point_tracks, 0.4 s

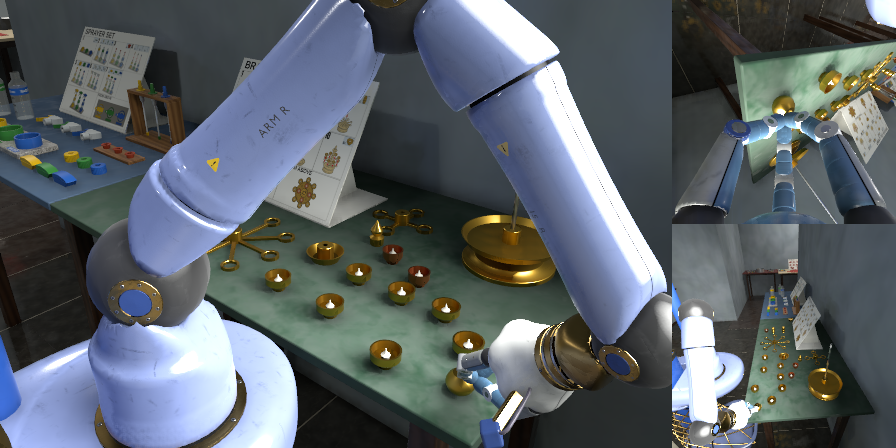R 168 179 651, -27 36 89, -29 -91 28, 0, tips 0 -7 145, 7 4 147, -7 4 147. Base. Camera 500, 0 -90 -44
0: (540.7, 361.5, 0.544)
1: (482.4, 384.7, 0.648)
2: (476.1, 367.7, 0.654)
3: (0.000, -0.007, 0.145)
4: (0.007, 0.004, 0.147)
5: (-0.007, 0.004, 0.147)
base: (0.000, 0.000, 0.000)

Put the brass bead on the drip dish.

0: (539.2, 362.3, 0.546)
1: (481.6, 385.8, 0.650)
2: (475.3, 368.9, 0.656)
3: (0.000, 0.001, 0.138)
4: (0.011, 0.007, 0.146)
5: (-0.010, 0.007, 0.146)
